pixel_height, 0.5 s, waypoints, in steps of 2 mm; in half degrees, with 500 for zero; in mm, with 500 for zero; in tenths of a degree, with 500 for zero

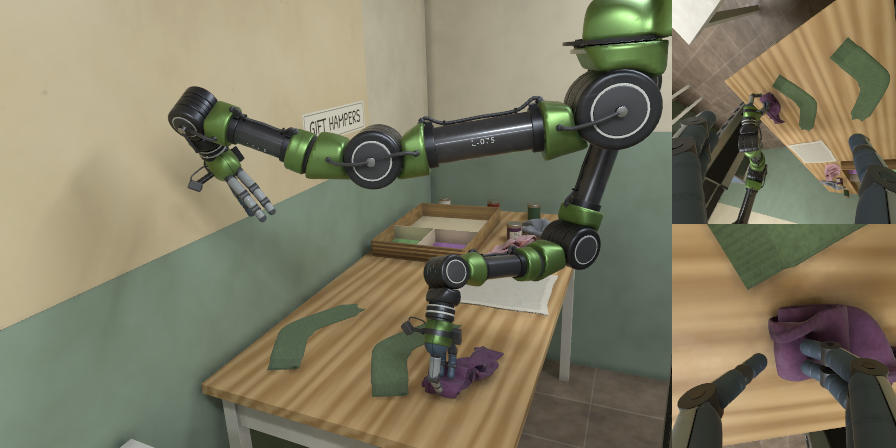R 175 677 1005, 5 99 9, 46 -10 88, 33, tips 0 -26 146, 12 24 146, -12 24 147. L -187 283 1060, 47 88 -1, -37 21 91, 126, tips 0 75 145, 12 -74 146, -12 -74 146. Base. Camera 1500, -2 29 96, 100 8 0

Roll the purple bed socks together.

R441386401500500500501t500500500i500501500m500500500 L256210608t500500500i500500500m500500500 B500500500
